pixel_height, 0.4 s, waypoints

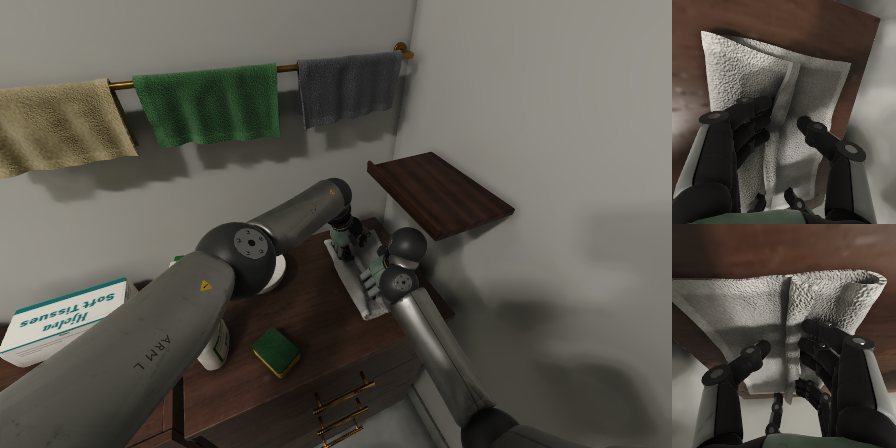R 117 627 445, -11 95 28, -92 0 -39, 31, tips 0 -25 145, 23 28 147, 0 24 147, -23 28 146. L 57 623 581, 27 93 25, 86 -35 37, 30, tips 0 24 145, 23 -23 147, 0 -23 147, -23 -24 145. Base. Head -8 42. Camera 658, 0 67 74, 100 0 0

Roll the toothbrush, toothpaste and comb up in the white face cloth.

R378284033503500500499t500500500i500495500m500499500r500497501 L353246037500500500501t500501501i500500500m500500500r500491503 B500500500
